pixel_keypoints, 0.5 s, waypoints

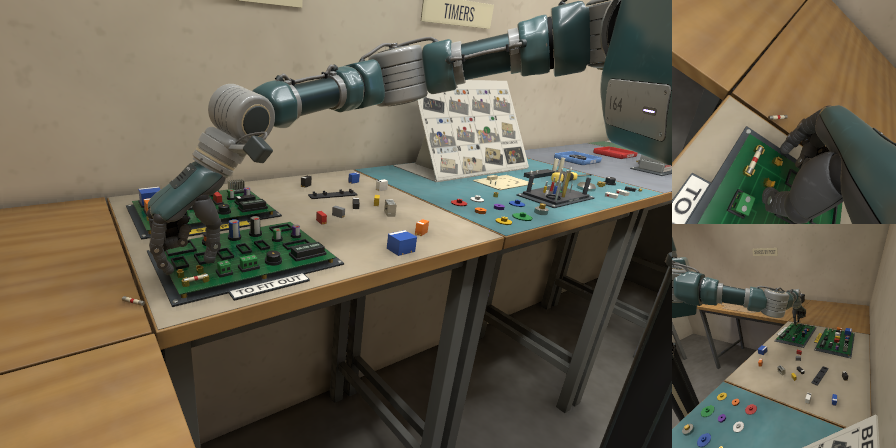R -212 52 609, 0 91 41, -85 22 -48, 26, tips 15 18 124, 15 76 125, 6 43 74, -10 40 66, -22 39 59. Base. Camera 1178, 5 -92 -38

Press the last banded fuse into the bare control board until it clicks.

R339422491367536490337548493t500500500i500500500m500500499r500500499l500500500 B500500500
